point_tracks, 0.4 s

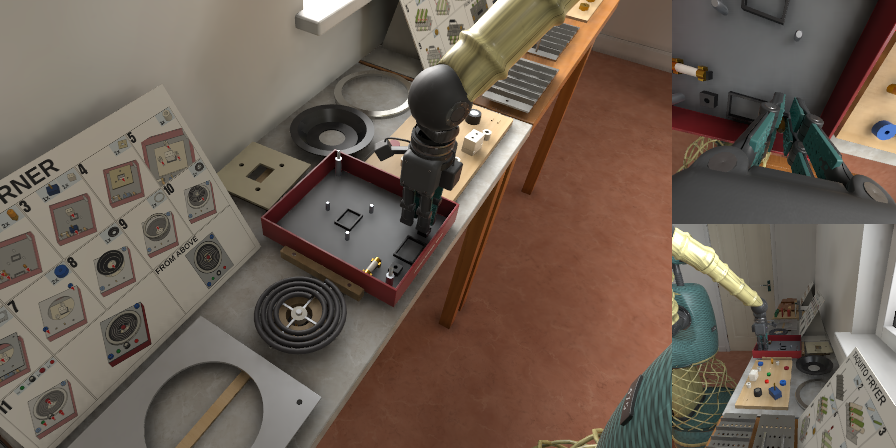R 140 -14 852, -1 68 74, 56 -61 56, 11. Camera 664, 1 -67 -74
0: (427.8, 160.1, 0.763)
1: (413.4, 220.1, 0.843)
2: (421.9, 209.3, 0.860)

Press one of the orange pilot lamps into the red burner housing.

0: (427.9, 160.1, 0.764)
1: (411.3, 222.7, 0.839)
2: (423.9, 206.6, 0.865)
